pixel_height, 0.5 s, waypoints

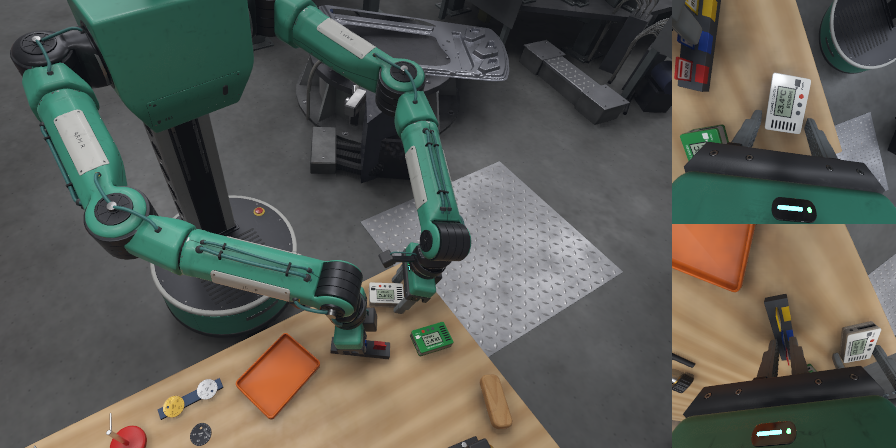R 79 811 339, 25 97 -2, 9 -1 100, 16. L 170 835 460, -26 97 1, 2 0 100, 64. Camera 854, 3 79 61, 100 -4 0

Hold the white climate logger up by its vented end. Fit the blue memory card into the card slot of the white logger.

R359340044500500500484 L398292020500500500475
